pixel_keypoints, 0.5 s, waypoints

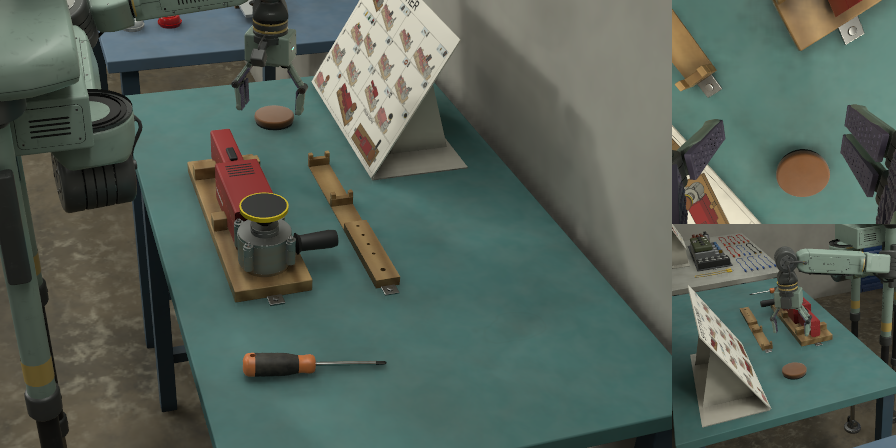R -122 -223 1927, -3 84 54, -97 -16 19, 98. Base. Camera 974, 3 -83 -55

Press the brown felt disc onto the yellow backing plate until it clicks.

R436231563465319563409308561 B500500500
